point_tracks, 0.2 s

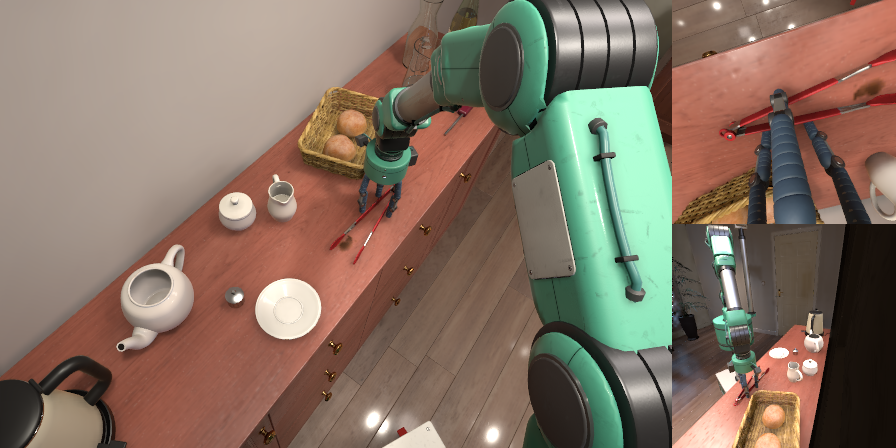R 105 -50 1139, -6 56 83, -17 81 -56, 63. Camera 930, 6 -56 -83
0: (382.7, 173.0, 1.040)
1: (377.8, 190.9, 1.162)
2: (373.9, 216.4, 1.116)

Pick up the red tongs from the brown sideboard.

0: (382.7, 173.1, 1.040)
1: (377.1, 195.5, 1.154)
2: (374.7, 211.6, 1.125)
